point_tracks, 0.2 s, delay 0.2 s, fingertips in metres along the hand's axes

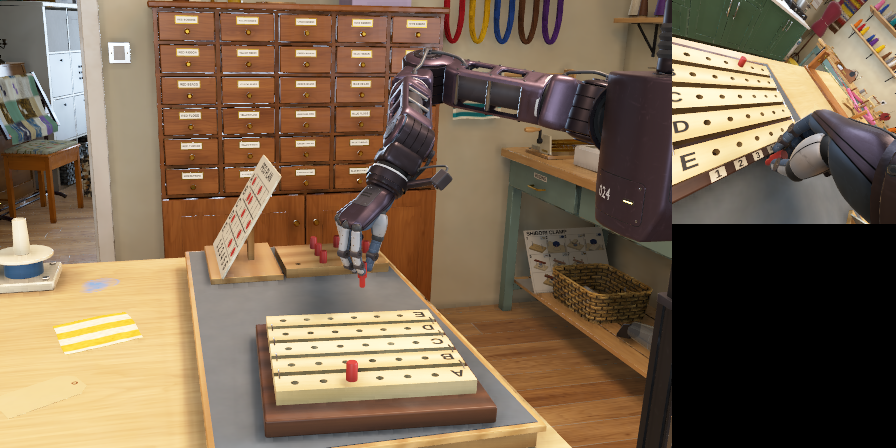R 41 61 1052, -2 96 28, -76 17 -63, 6, tips 13 31 105, 20 50 105, 5 50 105, -8 35 47, -18 35 43. Base. Camera 480, 2 -96 -27
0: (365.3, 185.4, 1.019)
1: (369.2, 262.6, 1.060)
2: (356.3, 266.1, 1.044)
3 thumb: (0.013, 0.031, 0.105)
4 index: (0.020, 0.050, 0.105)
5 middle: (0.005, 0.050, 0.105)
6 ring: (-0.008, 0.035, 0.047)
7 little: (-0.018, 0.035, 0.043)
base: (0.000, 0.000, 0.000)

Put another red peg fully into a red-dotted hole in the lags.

0: (399.8, 204.9, 0.910)
1: (399.6, 290.4, 0.950)
2: (392.5, 294.8, 0.934)
3 thumb: (0.013, 0.040, 0.102)
4 index: (0.019, 0.045, 0.104)
5 middle: (0.005, 0.044, 0.103)
6 ring: (-0.009, 0.036, 0.047)
7 little: (-0.018, 0.034, 0.043)
